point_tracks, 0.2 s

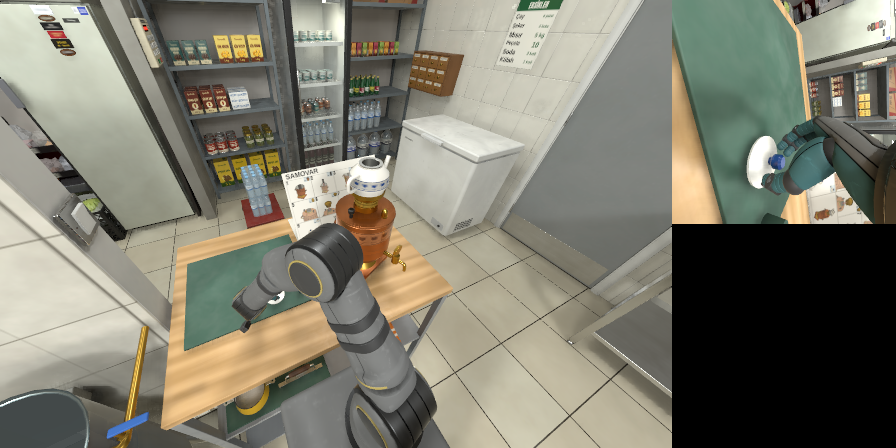R -207 223 747, 38 44 82, -65 -50 57, 36, tips 13 15 105, 17 63 105, 4 63 105. Base. Camera 1559, 0 -75 -66
0: (246.4, 282.8, 0.649)
1: (276.2, 296.8, 0.731)
2: (267.8, 285.4, 0.763)
3: (0.013, 0.015, 0.105)
4: (0.017, 0.063, 0.105)
5: (0.004, 0.063, 0.105)
base: (0.000, 0.000, 0.000)

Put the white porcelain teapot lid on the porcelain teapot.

0: (246.5, 282.8, 0.649)
1: (276.1, 296.5, 0.732)
2: (268.1, 285.6, 0.762)
3: (0.013, 0.016, 0.104)
4: (0.018, 0.063, 0.105)
5: (0.004, 0.062, 0.105)
